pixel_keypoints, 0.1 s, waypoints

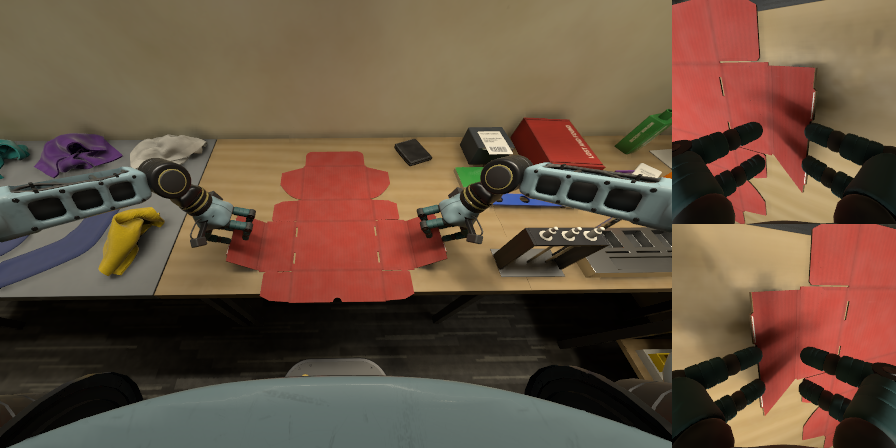R 244 24 622, -33 53 78, -94 -18 -28, 32, tips 19 -26 111, 19 22 109, -19 22 109, -19 -26 111. L -241 30 617, 33 52 79, -94 20 27, 36, tips 19 25 109, 19 -26 111, -19 -26 110, -19 25 109. Base. Head -1 56. Camera 585, 0 -56 -83

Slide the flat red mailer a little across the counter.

R621465472595511478576505473t500501500i500503501m500503501r500502500 L378469472403514478424507474t500500501i500500500m500500500r500501501 B501500500 E504497
